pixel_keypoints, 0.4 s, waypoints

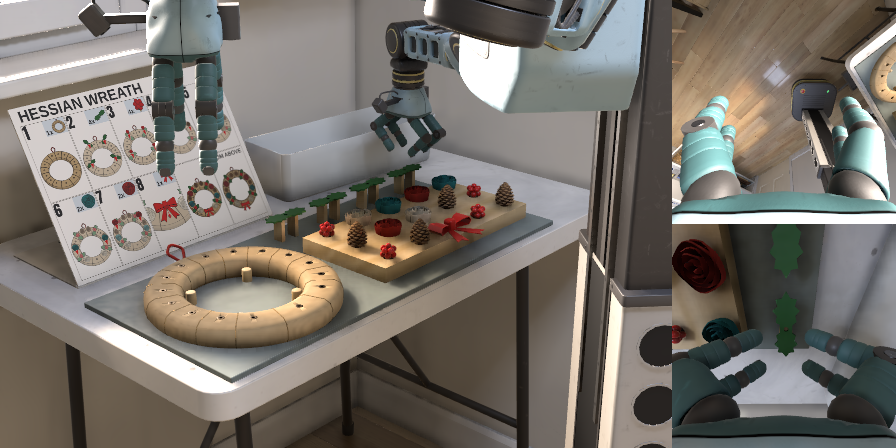R 135 -131 2116, 1 93 38, -72 -25 64, 36, tips 19 -26 111, 19 26 111, -19 26 111, -19 -26 111. L -133 -79 1032, 1 93 37, -5 -37 93, 112, tips 19 66 131, 19 -66 131, -19 -66 131, -19 66 131. Base. Camera 754, -1 -93 -37

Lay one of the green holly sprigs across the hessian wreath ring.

R568333506577428506557419505t500500500i500500500m500500500r500499500 L348177500361340500351405500 B500500500
